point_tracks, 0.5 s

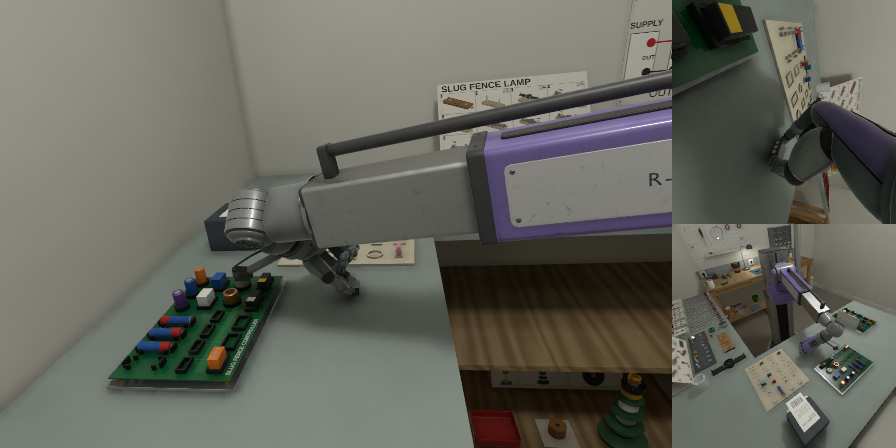R 23 102 699, 66 72 22, 12 -39 91, 5, tips 15 29 122, 15 65 123, 7 34 83, -8 31 74, -17 31 66. Base. Camera 376, -10 -92 -38
0: (301.0, 232.5, 0.672)
1: (347.9, 286.4, 0.687)
2: (349.3, 278.6, 0.710)
3: (0.015, 0.029, 0.122)
4: (0.015, 0.065, 0.123)
5: (0.007, 0.034, 0.083)
6: (-0.008, 0.031, 0.074)
7: (-0.017, 0.031, 0.066)
base: (0.000, 0.000, 0.000)

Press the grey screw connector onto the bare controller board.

0: (286.0, 218.1, 0.678)
1: (327.1, 275.4, 0.697)
2: (329.1, 269.7, 0.715)
3: (0.017, 0.046, 0.116)
4: (0.018, 0.046, 0.118)
5: (0.007, 0.032, 0.075)
6: (-0.008, 0.029, 0.067)
7: (-0.016, 0.031, 0.060)
